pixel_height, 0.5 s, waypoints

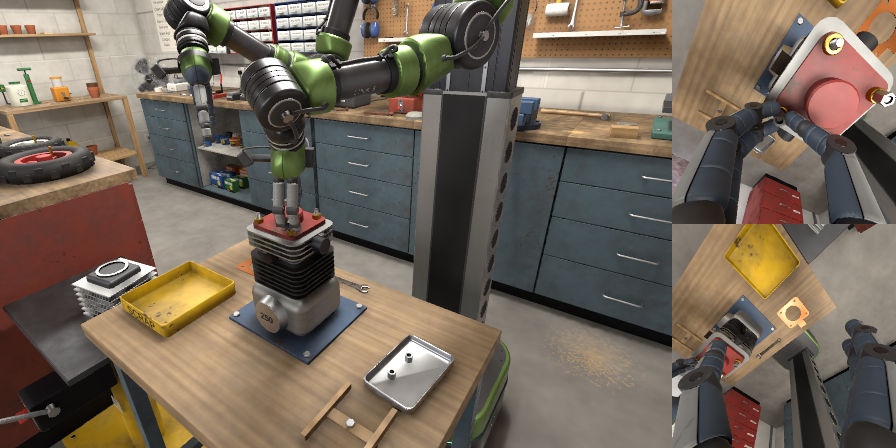R -282 164 834, 0 100 0, -28 0 96, 126, tips 0 -75 146, 12 74 147, -12 74 147. L -90 294 628, -5 100 0, 12 0 99, 4, tips 0 9 146, 12 -13 146, -12 -12 147. Base. Camera 549, -2 44 90, 100 4 0

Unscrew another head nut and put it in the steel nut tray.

R206125385500500500500i500500500m500500500 L288219256502361497496t500491495i500504499m500511496 B500500500
